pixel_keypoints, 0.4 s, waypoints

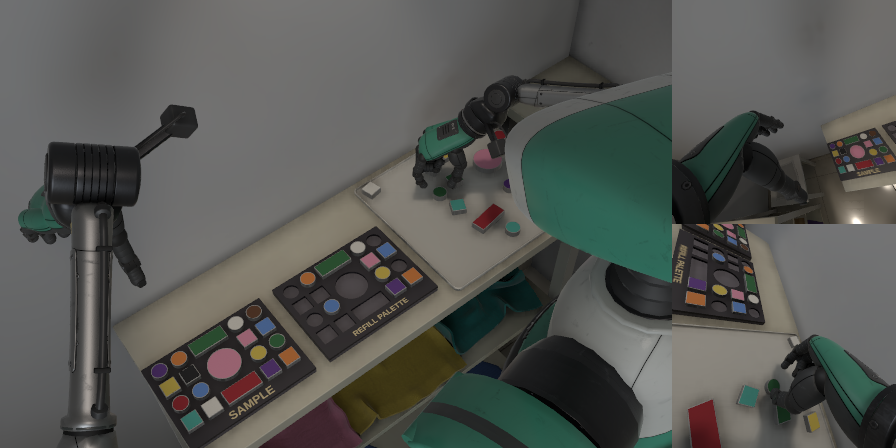R 186 -77 1413, 6 64 77, -100 2 7, 21, tips 15 22 124, 15 72 125, 7 43 74, -10 40 66, -21 39 59. L -249 26 820, 7 64 77, 74 48 -47, 96, tips 15 12 123, 21 -106 124, 4 -106 125, -13 -107 122, -28 -104 102. Base. Camera 1096, -7 -64 -77

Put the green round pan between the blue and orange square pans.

R604368510612437510593438510t500500500i500500500m500500500r500500500l500500500 L229420500 B500500500
